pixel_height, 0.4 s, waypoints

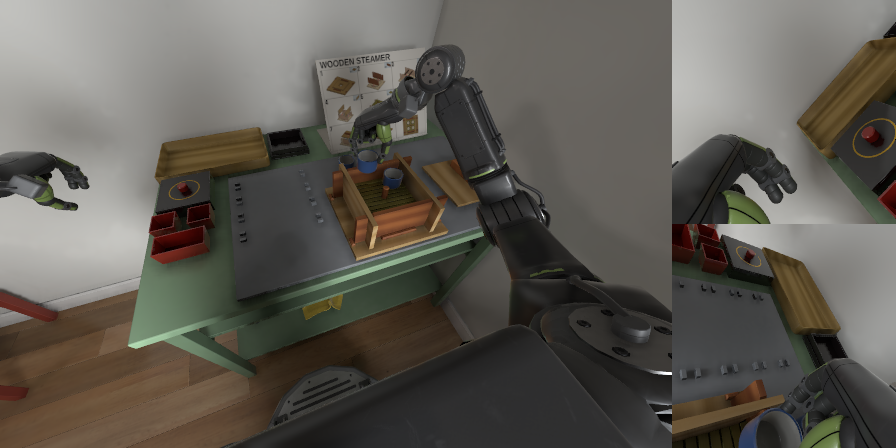R 78 336 494, 0 100 1, -89 0 46, 30, tips 15 15 124, 15 77 126, 6 45 63, -10 43 56, -22 42 51. L -525 326 343, -19 94 28, 13 30 -94, 32, tips 15 -23 125, 24 -71 125, 6 -70 125, -10 -40 66, -22 -39 60. Base. Head -19 51. Camera 519, 0 77 63, 100 0 0

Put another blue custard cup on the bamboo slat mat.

R368160169499496500485t501516497i502483497m500500500r500500500l501499501 L073193194500500500501t500500500i500500500m500499500r500500500l500500500 B500500500 E500500
